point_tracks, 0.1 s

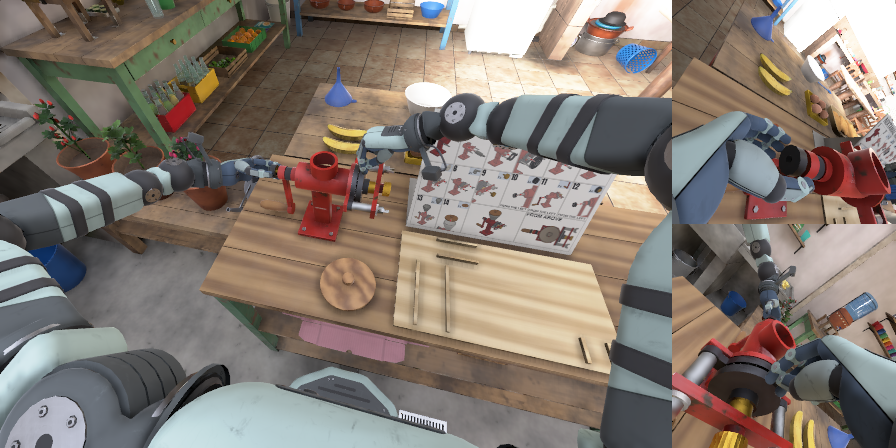R 65 -117 557, -23 47 85, -89 -46 1, 0, tips 13 48 101, 21 39 102, 4 37 101, -8 34 51. L -148 -125 623, 98 17 -12, -18 41 -89, 45, tips 13 -11 105, 17 -69 106, 3 -69 105, -11 -69 102. Base. Camera 608, 0 -58 -82
0: (389.0, 121.7, 0.455)
1: (370.0, 169.3, 0.557)
2: (361.5, 165.0, 0.557)
3: (0.013, 0.048, 0.101)
4: (0.021, 0.039, 0.102)
5: (0.004, 0.037, 0.101)
6: (-0.008, 0.034, 0.051)
10: (224.5, 162.5, 0.637)
11: (266.2, 173.3, 0.594)
12: (277.1, 166.8, 0.652)
13: (0.013, -0.011, 0.105)
14: (0.017, -0.069, 0.106)
15: (0.003, -0.069, 0.105)
16: (-0.011, -0.069, 0.102)
base: (0.000, 0.000, 0.000)

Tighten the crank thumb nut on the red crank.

0: (388.2, 125.2, 0.461)
1: (369.9, 172.0, 0.562)
2: (361.4, 167.8, 0.563)
3: (0.010, 0.041, 0.103)
4: (0.024, 0.043, 0.104)
5: (0.003, 0.041, 0.103)
6: (-0.008, 0.034, 0.052)
10: (224.7, 162.0, 0.638)
11: (267.2, 167.7, 0.594)
12: (276.5, 171.1, 0.653)
13: (0.013, -0.016, 0.105)
14: (0.017, -0.066, 0.106)
15: (0.003, -0.067, 0.105)
16: (-0.011, -0.068, 0.102)
